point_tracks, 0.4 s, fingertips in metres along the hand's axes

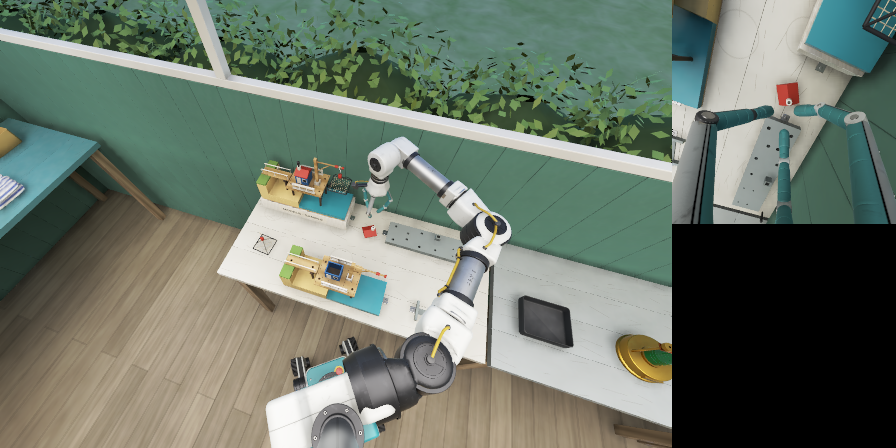R 147 -52 1074, 0 51 86, 44 -77 46, 32, tips 0 -22 199, 19 11 200, -19 12 200. Base. Camera 1100, 0 -51 -86
0: (375.3, 192.0, 0.971)
1: (369.1, 215.0, 1.062)
2: (373.9, 205.3, 1.086)
3 thumb: (0.000, -0.022, 0.199)
4 index: (0.019, 0.011, 0.200)
5 middle: (-0.019, 0.012, 0.200)
base: (0.000, 0.000, 0.000)

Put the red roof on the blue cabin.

0: (376.8, 206.2, 1.075)
1: (371.7, 226.2, 1.166)
2: (374.7, 216.6, 1.191)
3 thumb: (0.000, -0.023, 0.200)
4 index: (0.019, 0.011, 0.199)
